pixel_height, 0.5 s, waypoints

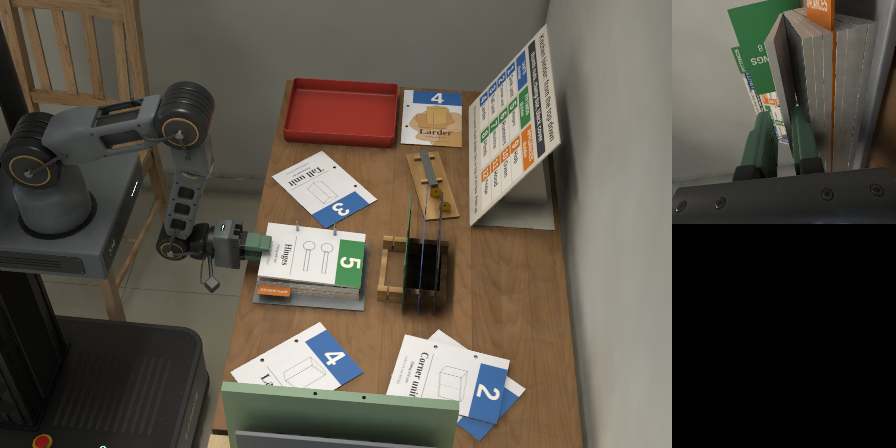R -146 1397 1257, 99 5 -10, -5 100 0, 16. Base. Camera 1464, 0 73 69, 100 0 0

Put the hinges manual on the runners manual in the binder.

R252246067500500500499 B500500500
